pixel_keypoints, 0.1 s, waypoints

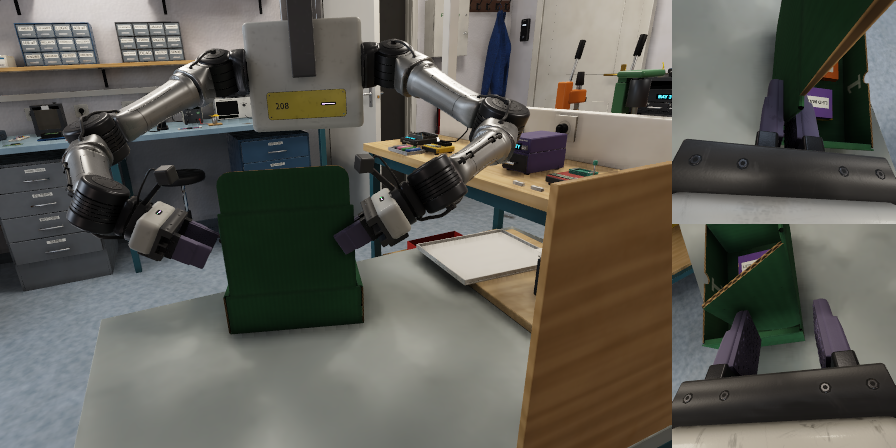R -217 40 696, 89 41 22, 7 36 -93, 50. L 16 26 698, -84 52 16, -5 -36 93, 6. Camera 429, -5 -94 -34

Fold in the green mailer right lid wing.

R310489499385523493377547500 L570464499507518496508525504
